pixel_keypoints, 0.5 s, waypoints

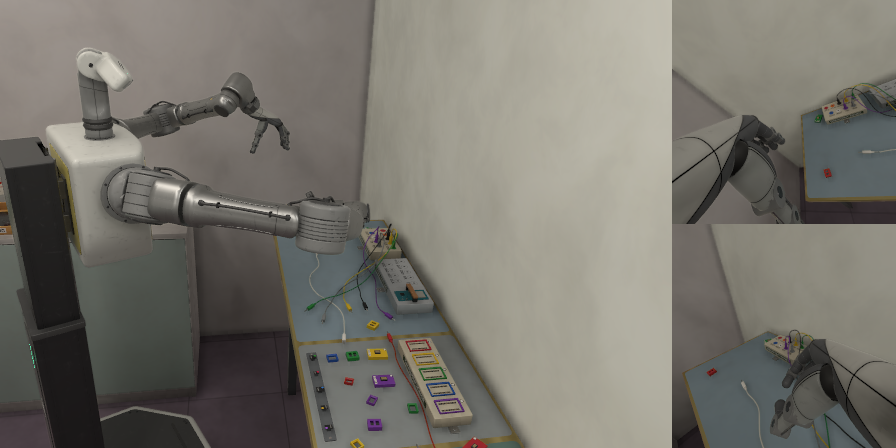R -24 38 1657, -42 49 77, 79 -22 57, 9, tips 17 33 122, 18 69 124, 7 47 80, -11 43 71. L -221 -255 1849, -6 90 42, -82 20 -54, 104, tips 9 10 133, 25 -112 135, 7 -113 135, -11 -113 131. Base. Camera 901, 5 -90 -42

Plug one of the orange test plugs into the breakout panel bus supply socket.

R508488500488519502494517499t500501500i500499500m500500500r500500500 L434333500417389501450382500 B433360420
